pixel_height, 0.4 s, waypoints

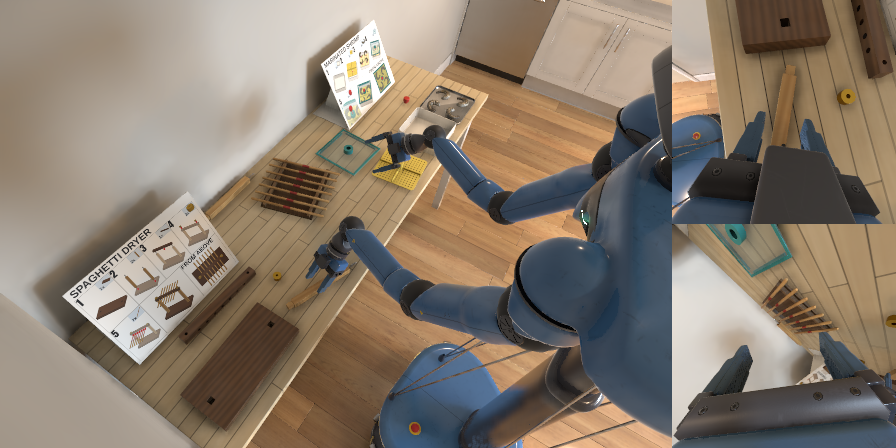R 167 1035 1053, -80 57 17, 28 61 -74, 94. L -20 1180 636, -46 82 -35, -61 0 80, 52. Base. Camera 1234, 3 81 59, 100 -4 0

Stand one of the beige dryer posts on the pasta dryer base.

R372155199 L313288020501501500500
